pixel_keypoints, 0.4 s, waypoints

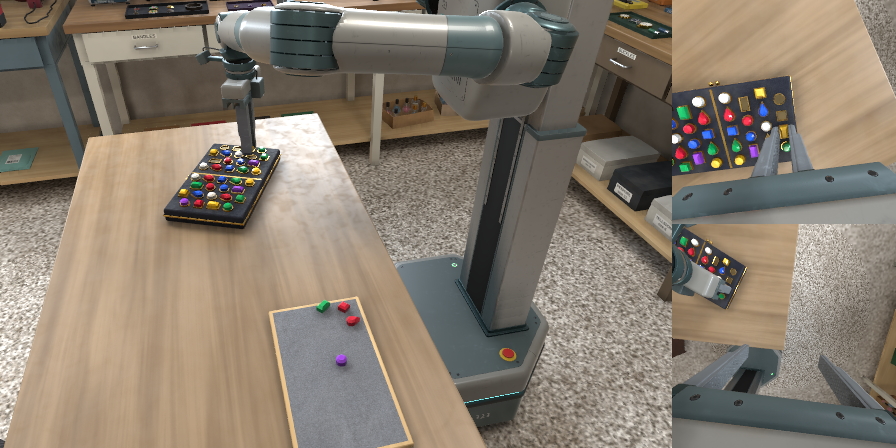R -122 -499 1274, 0 80 60, -21 -59 78, 128. L -201 -183 1208, 0 80 60, 17 -59 79, 17. Base. Camera 629, 0 -80 -60

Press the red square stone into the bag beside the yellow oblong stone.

R446126500 L406298489415367489410378489 B500500500
